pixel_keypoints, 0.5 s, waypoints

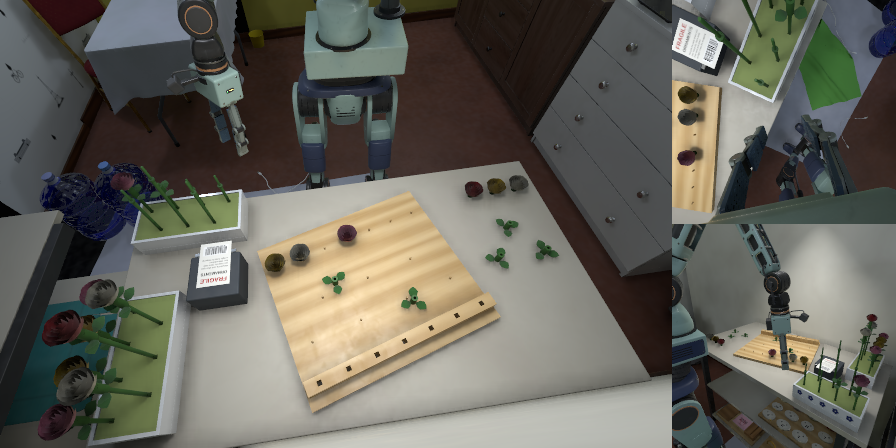R -259 -210 785, -4 60 80, -73 -56 39, 62. Base. Camera 1524, -5 -53 -85

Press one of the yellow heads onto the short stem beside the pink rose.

R426347485445419489425395492 B500500500
